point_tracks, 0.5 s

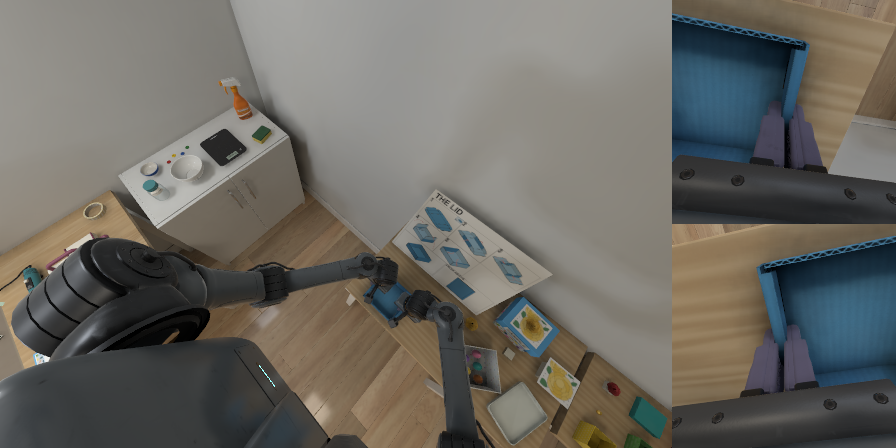R 254 324 854, 0 40 91, -71 -65 29, 9. L 157 236 890, 0 41 91, -71 -65 29, 8. Base. Camera 936, 0 -40 -92
0: (411.2, 305.8, 0.744)
1: (404.6, 310.8, 0.850)
2: (398.6, 305.0, 0.858)
10: (380.1, 276.7, 0.781)
11: (371.8, 279.8, 0.895)
12: (377.2, 285.0, 0.886)
base: (0.000, 0.000, 0.000)

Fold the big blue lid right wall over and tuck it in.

0: (411.2, 305.7, 0.744)
1: (403.5, 309.7, 0.851)
2: (399.3, 305.8, 0.857)
10: (379.7, 277.3, 0.791)
11: (371.6, 280.5, 0.904)
12: (376.9, 285.5, 0.896)
